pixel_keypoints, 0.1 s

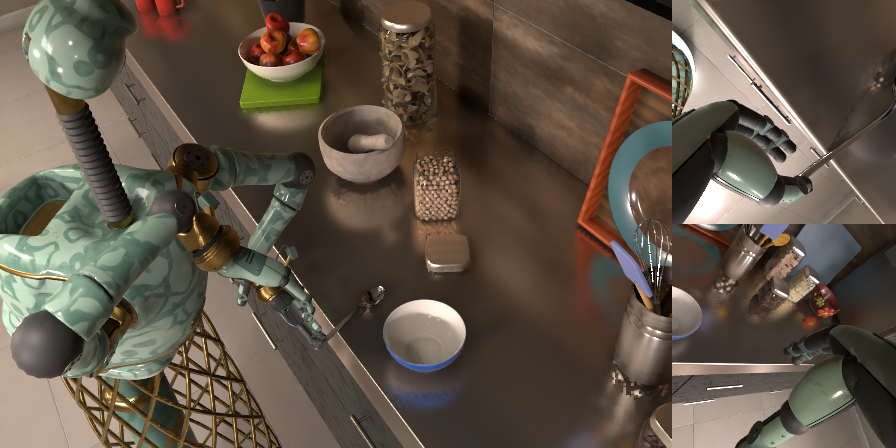R -84 112 964, 11 72 69, 96 10 -26, 81, tips 13 -10 103, 18 89 104, 3 90 105. L -34 215 1378, 66 47 -59, -20 -65 -73, 26, tips 13 -20 105, 18 -58 106, 3 -59 105. Camera 1092, -11 -72 -69

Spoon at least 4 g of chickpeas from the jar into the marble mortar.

R422529500 L447614497482653497487671497t500500500i500500500m500500501
